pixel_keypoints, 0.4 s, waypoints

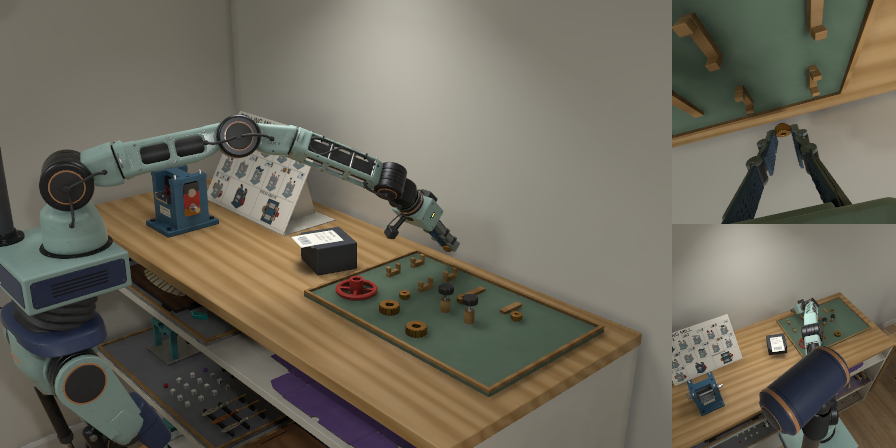R 274 43 1948, 55 49 68, -65 -27 71, 25. Base. Camera 830, -1 -93 -36

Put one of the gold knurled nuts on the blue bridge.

R586488500615527502604522498 B500523501
